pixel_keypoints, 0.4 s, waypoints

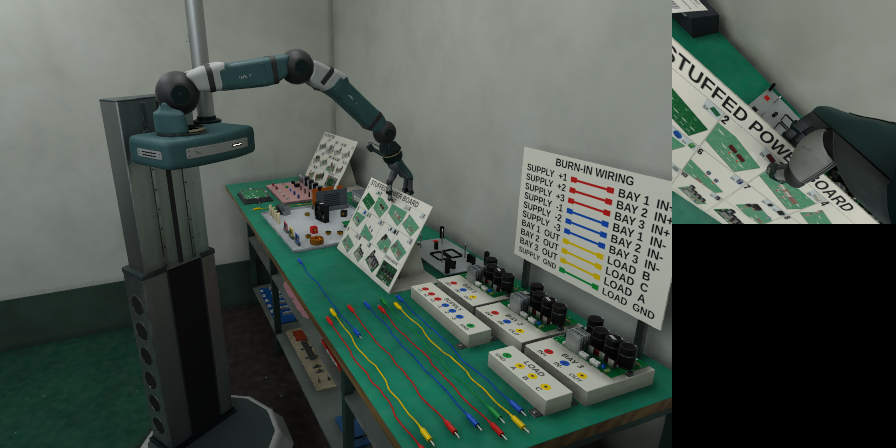R 205 -90 1718, -23 95 22, 89 12 43, 24, tips 16 27 124, 21 66 125, 4 67 125. Base. Camera 1527, -3 -94 -33

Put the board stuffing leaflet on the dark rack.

R567409500554458501562461499t500503500i500497500m500497500
